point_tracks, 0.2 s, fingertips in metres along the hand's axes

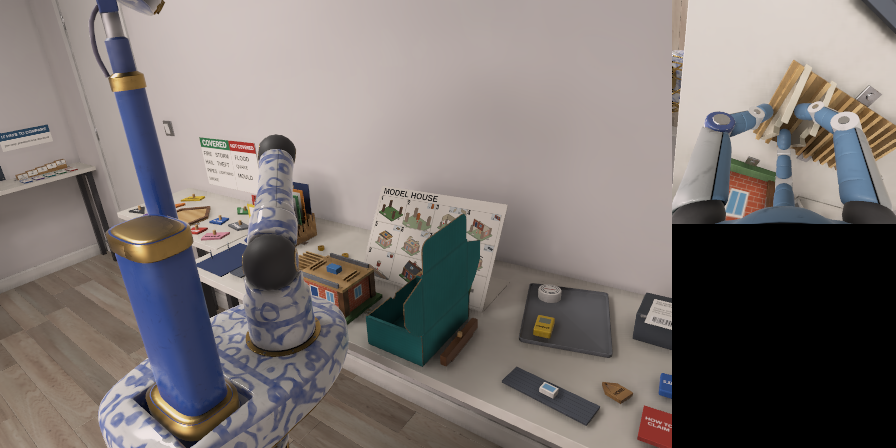R -188 158 1547, 11 92 37, 66 -35 67, 30, tips 0 -23 147, 20 11 146, -20 11 146. Base. Camera 1548, -10 -92 -38
0: (273.0, 237.6, 1.502)
1: (273.1, 273.5, 1.530)
2: (284.1, 267.3, 1.563)
3 thumb: (0.000, -0.023, 0.147)
4 index: (0.020, 0.011, 0.146)
5 middle: (-0.020, 0.011, 0.146)
base: (0.000, 0.000, 0.000)

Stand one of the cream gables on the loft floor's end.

0: (272.9, 237.6, 1.501)
1: (273.6, 273.1, 1.531)
2: (283.5, 267.5, 1.561)
3 thumb: (0.000, -0.019, 0.147)
4 index: (0.017, 0.010, 0.146)
5 middle: (-0.017, 0.010, 0.147)
